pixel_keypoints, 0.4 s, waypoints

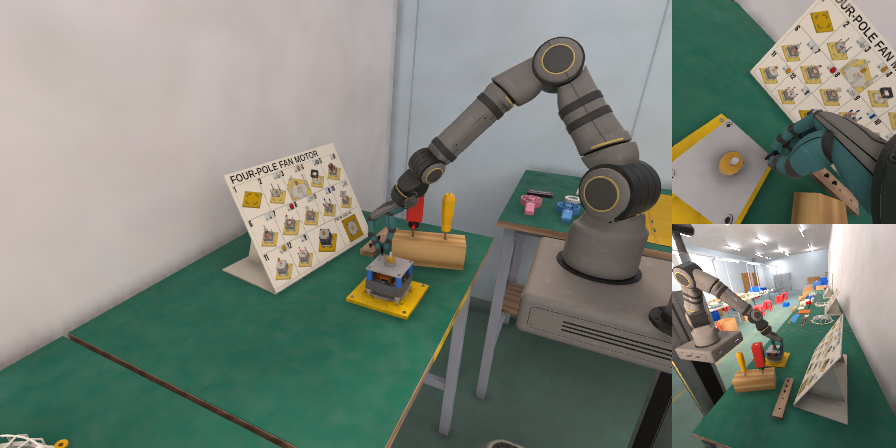R 110 49 1066, 6 96 28, -88 -8 48, 4, tips 14 30 104, 21 48 105, 6 45 105. Base. Camera 577, 1 -92 -40

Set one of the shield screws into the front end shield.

R541458509548532504541531501t501503499i499499500m500499500 B500501500
